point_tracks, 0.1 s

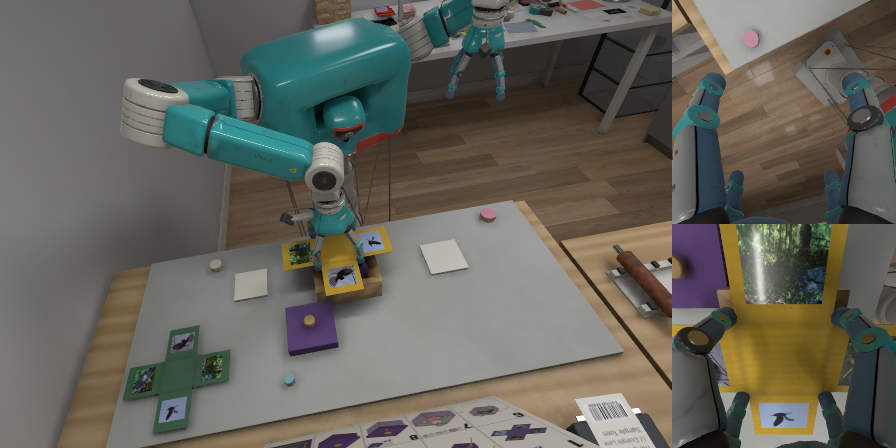R 0 48 798, 9 68 72, 58 -62 52, 109, tips 0 -61 123, 61 0 123, 0 61 123, -61 0 123. L 314 -317 830, 9 69 72, -87 41 -29, 126, tips 0 73 123, 73 0 123, 0 -73 123, -73 0 123. Base. Camera 729, -9 -69 -72
0: (329.2, 205.6, 0.711)
1: (316.6, 265.8, 0.765)
2: (351.5, 226.6, 0.831)
3: (0.000, -0.061, 0.123)
4: (0.061, 0.000, 0.123)
5: (0.000, 0.061, 0.123)
6: (-0.061, 0.000, 0.123)
10: (485.3, 25.3, 0.744)
11: (449.2, 92.6, 0.809)
12: (498.2, 73.2, 0.851)
13: (0.000, 0.073, 0.123)
14: (0.073, 0.000, 0.123)
15: (0.000, -0.073, 0.123)
16: (-0.073, 0.000, 0.123)
base: (0.000, 0.000, 0.000)

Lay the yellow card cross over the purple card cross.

0: (329.5, 205.6, 0.711)
1: (319.3, 263.4, 0.768)
2: (350.2, 228.7, 0.827)
3: (0.000, -0.059, 0.124)
4: (0.057, -0.001, 0.124)
5: (0.000, 0.057, 0.124)
6: (-0.056, -0.001, 0.124)
10: (485.2, 25.2, 0.744)
11: (449.2, 92.5, 0.809)
12: (498.2, 73.1, 0.851)
